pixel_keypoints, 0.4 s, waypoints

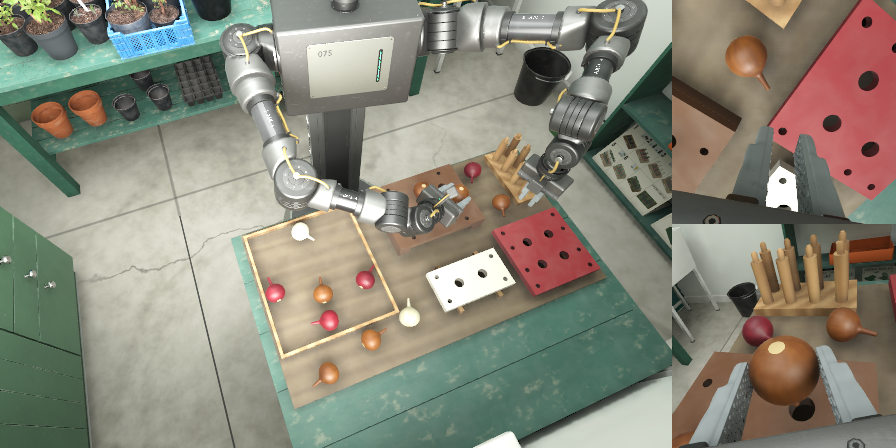R 338 -83 1117, 70 -37 62, 66 65 -36, 51. L 507 -68 1061, 0 48 88, 68 64 -35, 19. Base. Camera 1068, 0 -48 -88

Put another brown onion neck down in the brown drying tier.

R597479508612445504630467507 L711420500 B500500500
